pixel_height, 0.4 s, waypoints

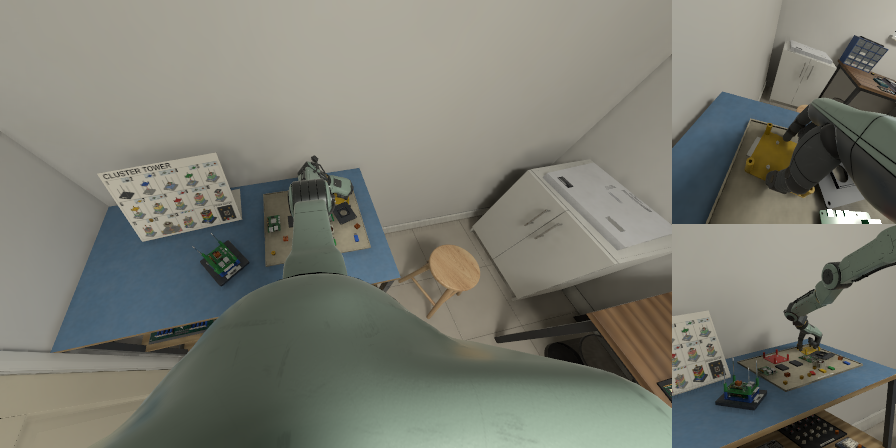R 22 841 703, 1 96 29, 100 0 -3, 39, tips 20 16 149, 19 96 150, 8 52 83, -13 49 74. Base. Camera 864, 0 85 53, 100 0 0

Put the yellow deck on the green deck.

R340192026500500500485t500515498i501483498m500500495r500501496 B500500500
